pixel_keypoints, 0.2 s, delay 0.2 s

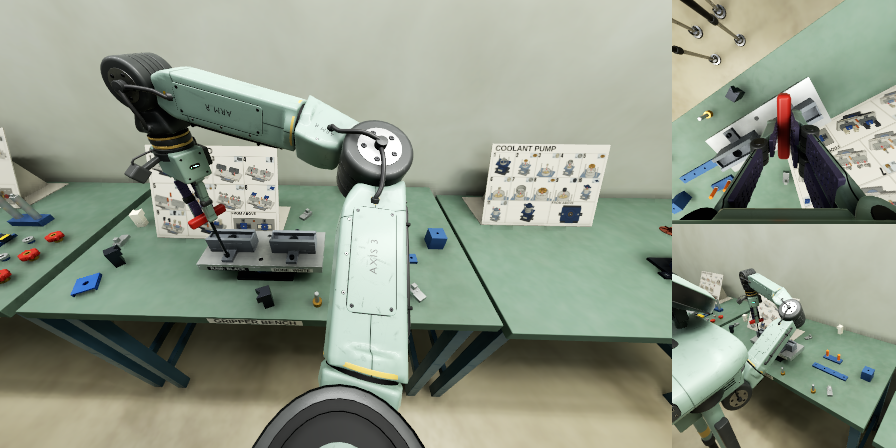R -286 -27 495, 0 76 65, -83 -36 42, 15. Base. Head 1 41. Camera 539, 0 -76 -65

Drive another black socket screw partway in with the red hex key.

R347407505374485512369480500 B500500500
